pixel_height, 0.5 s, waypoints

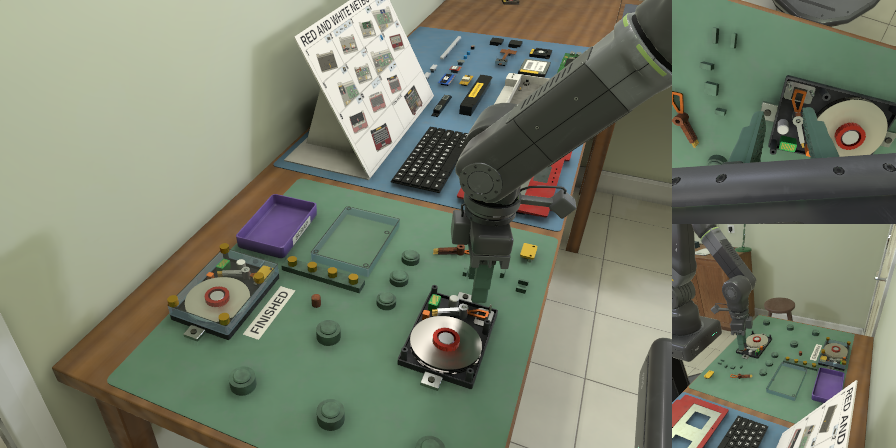R 190 560 621, 0 100 0, -9 0 -100, 37. Base. Camera 616, -1 59 81, 100 2 0

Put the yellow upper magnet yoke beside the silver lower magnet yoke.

R525232052499534500507 B500500500
